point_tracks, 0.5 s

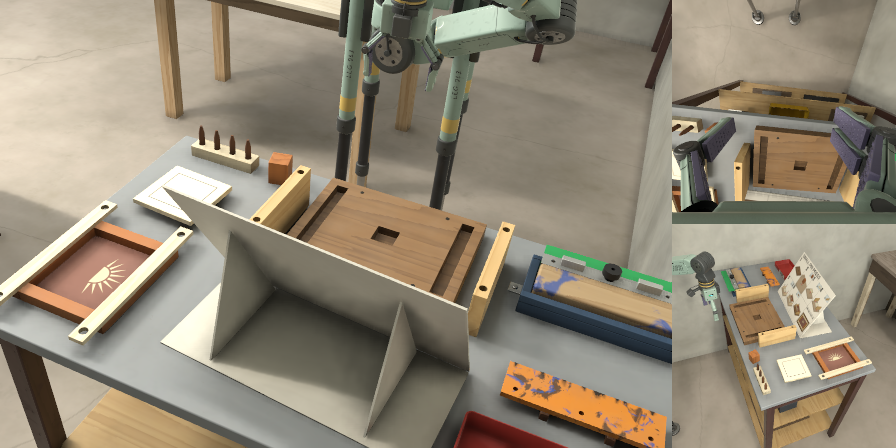R 119 -276 1299, -6 78 62, 95 23 -19, 110. Base. Camera 792, 6 -78 -62
0: (405.8, 16.0, 1.225)
1: (364.7, 70.8, 1.312)
2: (431.4, 83.9, 1.287)
base: (0.000, 0.000, 0.000)

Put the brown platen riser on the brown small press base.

0: (347.9, 46.8, 1.233)
1: (323.8, 102.7, 1.313)
2: (362.4, 109.5, 1.302)
